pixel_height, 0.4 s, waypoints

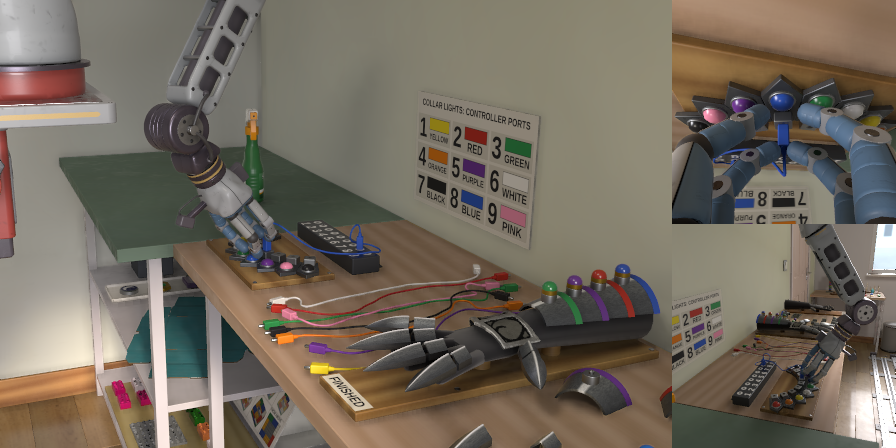R -130 401 1348, 44 82 37, -63 0 78, 23, tips 18 -19 147, 18 20 147, -18 10 145, -18 -11 145. Base. Camera 451, 0 26 96, 100 -1 0

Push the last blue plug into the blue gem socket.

R251232066496500503494t500503500i500497500m500507502r500495502 B500500500
